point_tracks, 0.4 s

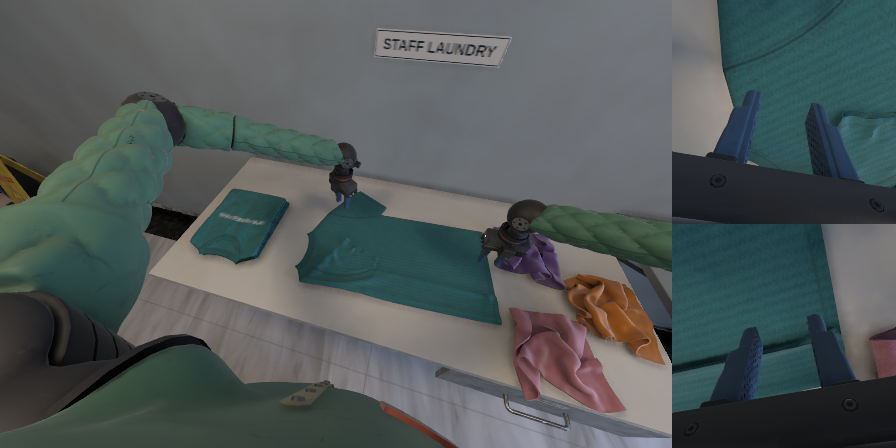R 494 116 781, 0 65 76, 95 22 -20, 38. L 26 -86 956, 1 65 76, 60 60 -52, 38. Base. Head 16 49. Camera 1587, 0 -65 -76
0: (508.3, 236.4, 0.690)
1: (478.6, 256.8, 0.787)
2: (497.9, 261.3, 0.776)
10: (342.1, 176.8, 0.865)
11: (346.2, 205.2, 0.941)
12: (337.2, 197.1, 0.971)
base: (0.000, 0.000, 0.000)
head: (0.285, 0.858)

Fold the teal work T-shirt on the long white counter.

0: (503.7, 214.5, 0.738)
1: (475.6, 235.9, 0.836)
2: (495.0, 240.3, 0.824)
10: (355.1, 166.9, 0.895)
11: (358.4, 195.2, 0.971)
12: (348.5, 187.1, 1.003)
